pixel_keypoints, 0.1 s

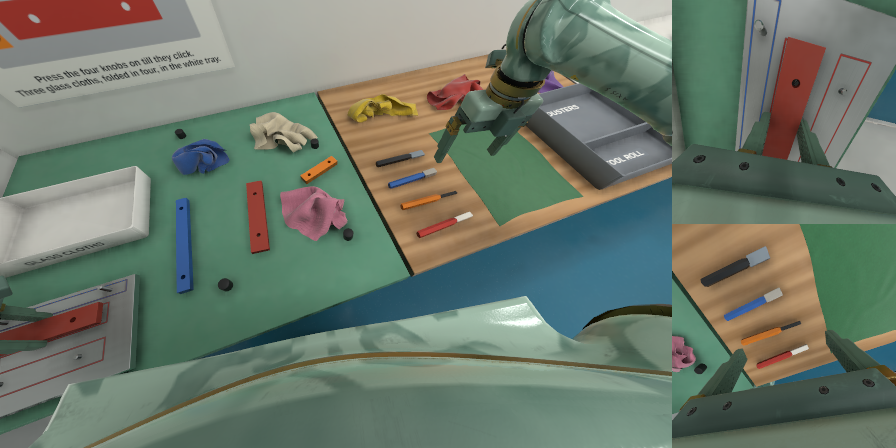R 273 -150 466, 0 47 88, 99 -15 8, 110. L -533 190 399, 0 47 88, 35 83 -44, 38. Base. Head -10 62. Camera 1283, 0 -47 -88

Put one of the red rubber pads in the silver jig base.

R668308501 L117649503199678507206635498 B500500500
